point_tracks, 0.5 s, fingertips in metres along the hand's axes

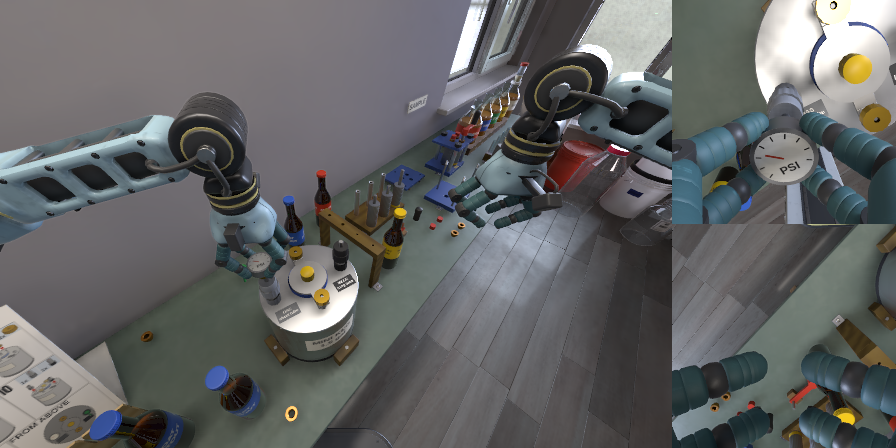R 260 -3 425, 0 71 71, -100 -2 1, 16, tips 18 -16 109, 19 17 109, -19 16 109, -19 -16 109. L -129 65 400, -1 71 70, 100 -2 3, 18, tips 19 17 129, 19 -17 130, -19 -17 130, -19 18 130. Base. Head 0 45. Camera 1371, 0 -70 -71
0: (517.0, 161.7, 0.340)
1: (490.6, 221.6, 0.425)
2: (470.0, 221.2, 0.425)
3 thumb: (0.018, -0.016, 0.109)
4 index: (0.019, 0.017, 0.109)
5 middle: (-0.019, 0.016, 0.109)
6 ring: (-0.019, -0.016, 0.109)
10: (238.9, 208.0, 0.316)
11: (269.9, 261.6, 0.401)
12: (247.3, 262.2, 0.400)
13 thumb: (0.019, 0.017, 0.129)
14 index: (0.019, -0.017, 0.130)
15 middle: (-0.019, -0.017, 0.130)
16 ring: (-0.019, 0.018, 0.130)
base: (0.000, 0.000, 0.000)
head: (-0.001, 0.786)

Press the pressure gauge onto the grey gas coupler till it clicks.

0: (516.8, 161.8, 0.340)
1: (490.6, 221.6, 0.425)
2: (469.7, 221.2, 0.425)
6 ring: (-0.019, -0.016, 0.108)
10: (244.6, 219.3, 0.333)
11: (268.7, 269.0, 0.417)
12: (255.4, 269.2, 0.416)
13 thumb: (0.018, -0.003, 0.120)
14 index: (0.019, 0.016, 0.111)
15 middle: (-0.019, 0.016, 0.110)
16 ring: (-0.019, -0.015, 0.112)
